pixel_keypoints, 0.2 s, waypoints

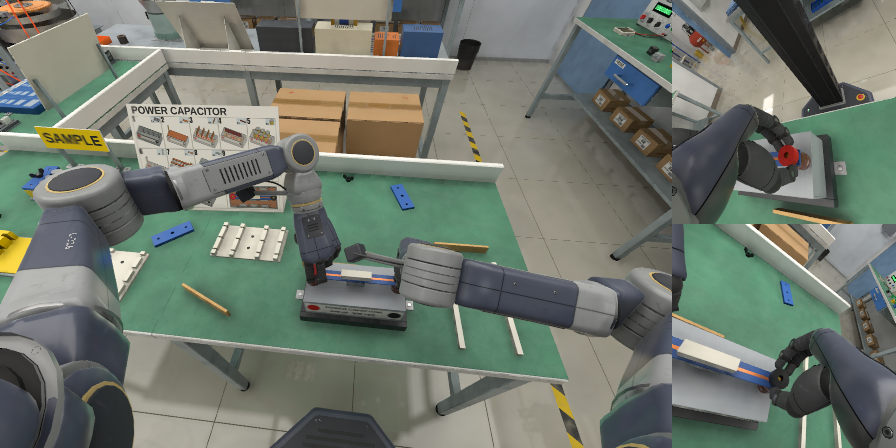R 134 108 580, -1 64 77, 30 -73 61, 24, tips 15 27 124, 24 67 125, 6 66 125, -10 43 56, -22 42 51. L -49 94 593, 0 64 77, -32 -73 61, 24, tips 13 -26 125, 24 -65 125, 6 -65 126, -10 -43 56, -22 -42 51. Base. Head 6 50. Camera 650, 0 -64 -77

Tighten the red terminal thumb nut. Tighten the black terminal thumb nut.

R577523497565592492562559502t500497500i500503500m500503500r500500500l500500500 L471512495470552496483578497t501503500i500495500m500496500r500500501l501501501 B500500500
